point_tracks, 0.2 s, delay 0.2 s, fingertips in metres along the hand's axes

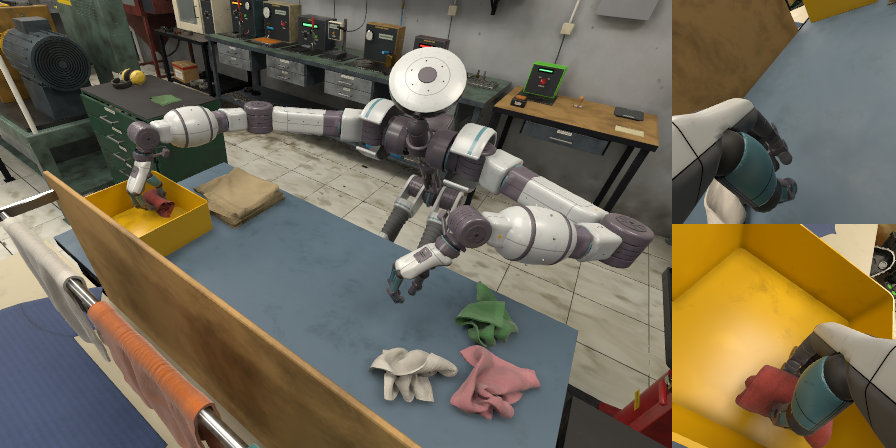R -673 -83 1312, 16 59 79, -59 70 -40, 25, tips 21 35 154, 30 80 155, 6 81 154. L 191 185 957, -5 79 61, 95 -15 27, 20, tips 21 -38 153, 30 -78 154, 6 -79 154. Base. Camera 825, 5 -79 -61
0: (136.6, 179.1, 1.217)
1: (160.8, 197.0, 1.321)
2: (151.3, 205.1, 1.303)
3 thumb: (0.021, 0.035, 0.154)
4 index: (0.030, 0.080, 0.155)
5 middle: (0.006, 0.081, 0.154)
10: (412.9, 258.8, 0.883)
11: (411.2, 289.1, 0.962)
12: (398.1, 292.1, 0.951)
13 thumb: (0.021, -0.038, 0.153)
14 index: (0.030, -0.078, 0.154)
15 middle: (0.006, -0.079, 0.154)
base: (0.000, 0.000, 0.000)

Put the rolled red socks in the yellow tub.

0: (139.9, 182.2, 1.232)
1: (165.2, 197.8, 1.338)
2: (157.0, 206.0, 1.323)
3 thumb: (0.021, 0.037, 0.153)
4 index: (0.030, 0.078, 0.154)
10: (412.8, 258.9, 0.883)
11: (411.2, 289.2, 0.962)
12: (398.0, 292.2, 0.951)
15 middle: (0.006, -0.078, 0.154)
